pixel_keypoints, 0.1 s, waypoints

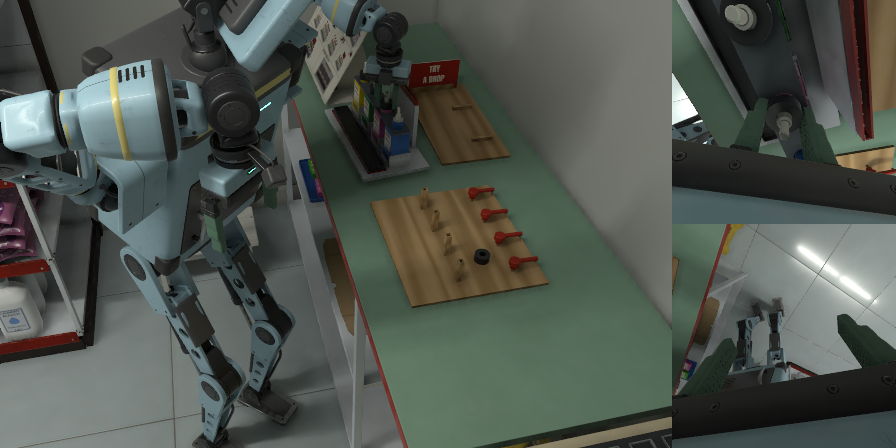R -136 -4 999, 1 75 67, -56 56 -62, 110. L 135 -327 1776, 0 74 67, 97 17 -19, 35. Base. Camera 1091, 0 -75 -67

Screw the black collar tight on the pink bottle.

R401398500436460500381531500 L551258500553324494545312506 B500500500
